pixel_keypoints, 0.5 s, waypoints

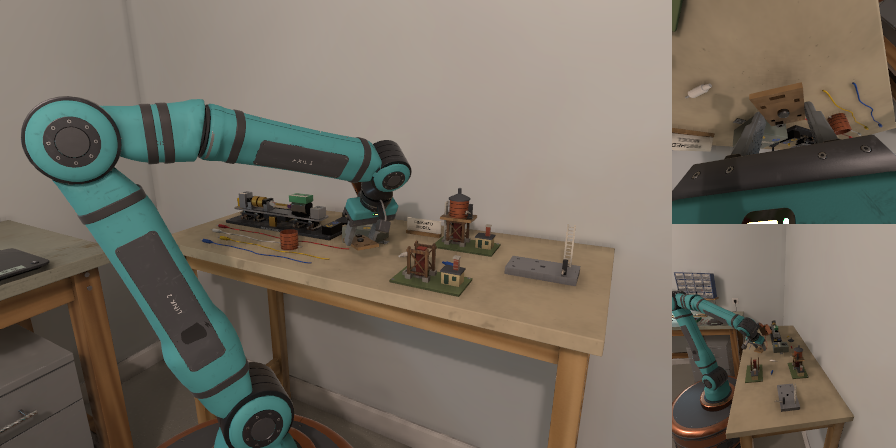R 59 33 1069, -20 67 71, -91 14 -39, 55. Camera 396, -3 -96 -28

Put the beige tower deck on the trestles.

R532455468550509455523508494
